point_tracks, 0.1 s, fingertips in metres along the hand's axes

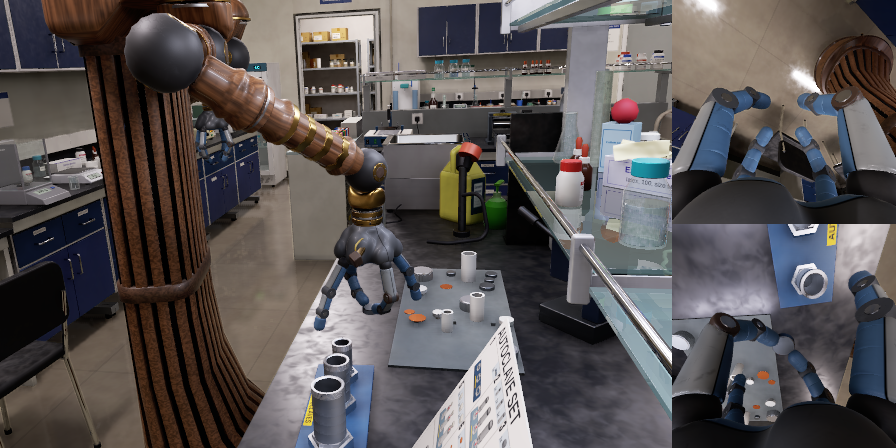R 69 170 1123, 5 96 28, -51 -22 84, 26, tips 0 -23 163, 116 0 177, 0 23 164, -116 0 177. L -468 -260 2161, 4 96 28, 92 7 -38, 60, tips 0 40 179, 39 0 178, 0 -39 178, -39 0 178. Base. Camera 606, -4 -96 -27
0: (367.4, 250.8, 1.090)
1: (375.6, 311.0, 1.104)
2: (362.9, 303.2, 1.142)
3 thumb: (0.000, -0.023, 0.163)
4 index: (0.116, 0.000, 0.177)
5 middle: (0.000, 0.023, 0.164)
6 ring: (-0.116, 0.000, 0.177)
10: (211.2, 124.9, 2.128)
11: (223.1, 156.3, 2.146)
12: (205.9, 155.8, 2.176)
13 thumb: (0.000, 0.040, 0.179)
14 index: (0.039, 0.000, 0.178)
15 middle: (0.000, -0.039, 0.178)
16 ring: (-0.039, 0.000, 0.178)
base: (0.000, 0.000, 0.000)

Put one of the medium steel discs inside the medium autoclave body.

0: (357.3, 256.1, 1.043)
1: (363.8, 317.6, 1.063)
2: (355.0, 311.8, 1.090)
3 thumb: (0.000, -0.010, 0.153)
5 middle: (0.001, 0.001, 0.149)
10: (211.2, 124.9, 2.128)
11: (223.0, 156.3, 2.146)
12: (205.8, 155.8, 2.176)
13 thumb: (0.000, 0.040, 0.178)
14 index: (0.040, 0.000, 0.179)
15 middle: (0.000, -0.040, 0.179)
16 ring: (-0.040, 0.000, 0.179)
